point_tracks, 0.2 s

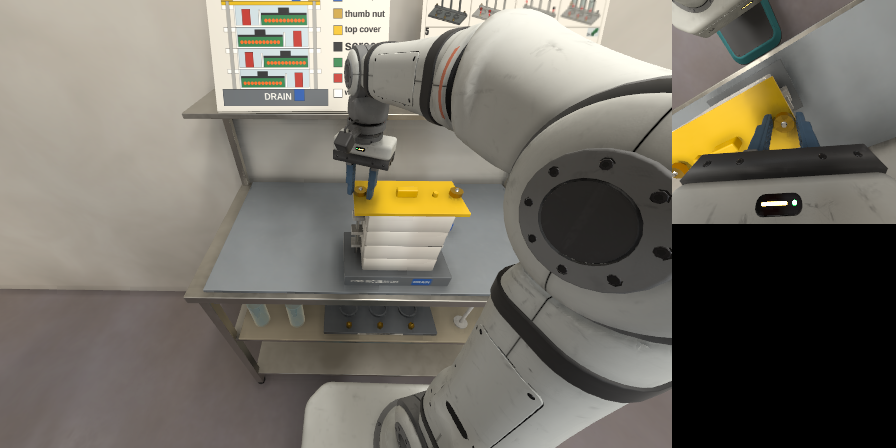R 53 -73 538, 0 73 68, -92 -27 29, 33. Base. Head 1 43. Camera 572, 0 -73 -68
0: (364.2, 135.8, 0.457)
1: (371.2, 192.4, 0.531)
2: (348.1, 186.7, 0.546)
base: (0.000, 0.000, 0.000)
head: (0.025, 0.752)

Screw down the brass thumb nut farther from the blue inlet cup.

0: (364.2, 135.9, 0.456)
1: (364.1, 189.6, 0.538)
2: (354.9, 189.5, 0.538)
